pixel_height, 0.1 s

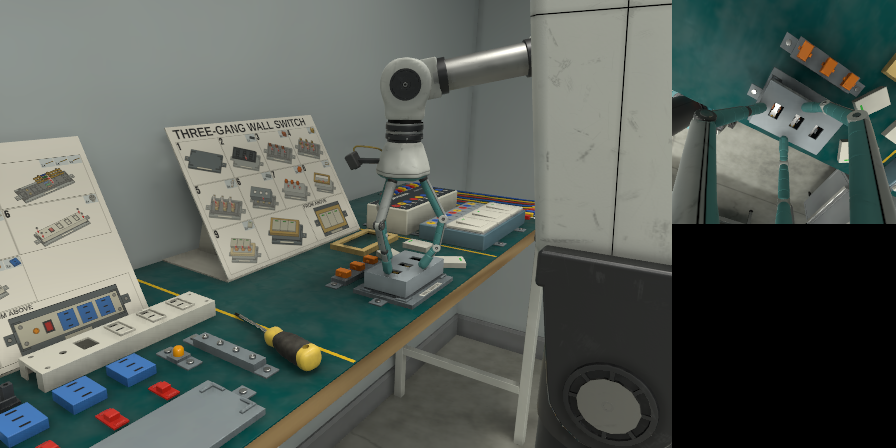R 110 303 850, 0 100 0, 59 -1 81, 62, tips 0 -37 200, 32 19 200, -33 18 200. Base. Camera 359, 0 27 96, 100 -1 0

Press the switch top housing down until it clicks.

R399260056500500500499t500499500i500500500m500500500 B500500500
